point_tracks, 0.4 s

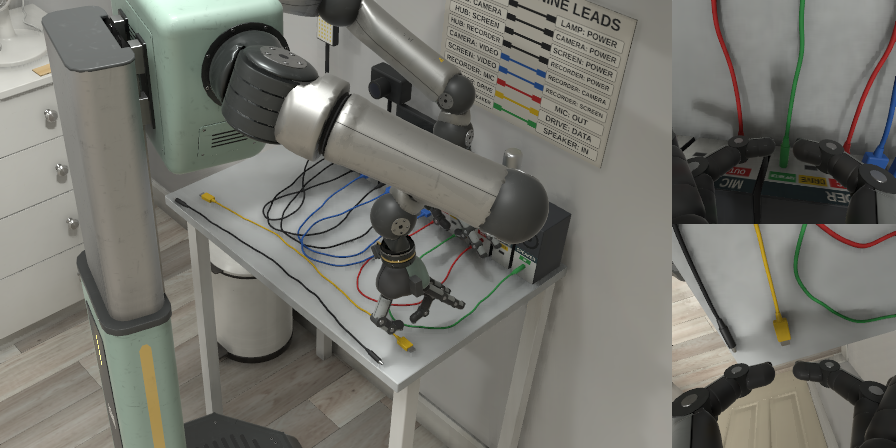R 127 181 1569, 14 83 54, 86 -37 35, 14, tips 0 -17 129, 23 102 129, 0 15 130, -23 101 131. L 240 17 1809, 7 82 57, -65 -40 65, 14, tips 0 17 129, 23 -102 129, 0 -15 130, -23 -99 132. Base. Camera 1156, 2 -79 -61
0: (399.5, 270.3, 1.504)
1: (398.1, 328.2, 1.563)
2: (414.2, 320.2, 1.575)
3: (0.000, -0.017, 0.129)
4: (0.023, 0.102, 0.129)
5: (0.000, 0.015, 0.130)
6: (-0.023, 0.101, 0.131)
10: (451.8, 182.1, 1.741)
11: (445.2, 228.0, 1.820)
12: (457.5, 234.7, 1.798)
13: (0.000, 0.017, 0.129)
14: (0.023, -0.102, 0.129)
15: (0.000, -0.015, 0.130)
16: (-0.023, -0.099, 0.132)
base: (0.000, 0.000, 0.000)

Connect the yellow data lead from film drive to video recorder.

0: (399.2, 270.2, 1.504)
1: (397.9, 328.1, 1.563)
2: (414.1, 320.1, 1.575)
4: (0.023, 0.103, 0.129)
6: (-0.023, 0.103, 0.129)
10: (415.0, 164.5, 1.724)
11: (409.3, 211.2, 1.805)
12: (422.8, 216.9, 1.786)
13: (0.000, 0.017, 0.130)
14: (0.023, -0.103, 0.129)
16: (-0.023, -0.103, 0.128)
